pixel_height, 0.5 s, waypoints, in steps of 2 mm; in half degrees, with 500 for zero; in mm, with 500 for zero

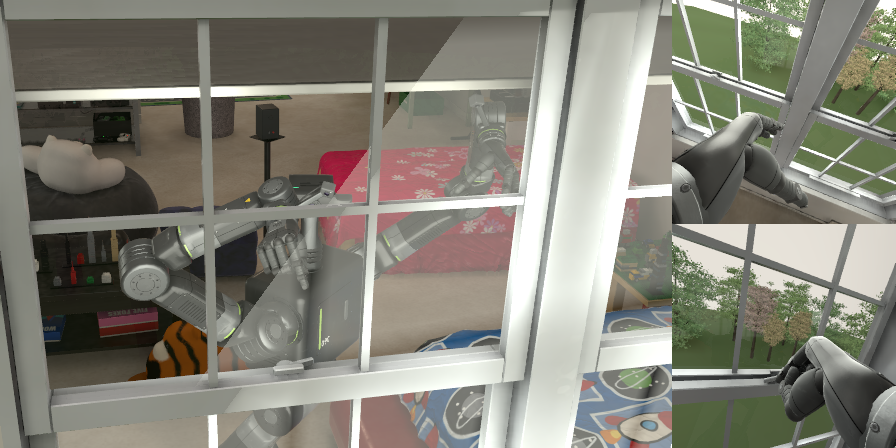R -36 692 1351, 36 72 -60, -28 -53 -80, 0, tips 21 44 80, 17 48 124, 6 44 74, -10 40 66, -22 38 60. L 327 641 1671, -52 67 -53, -73 -3 68, 96, tips 15 12 123, 21 -106 124, 4 -106 125, -13 -107 122, -28 -104 102. Camera 2209, 1 39 92, 100 -3 0

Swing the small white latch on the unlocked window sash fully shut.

R306324739483527555500t500500500i500500500m500500500r500500501l500500500 L481196784500500500500
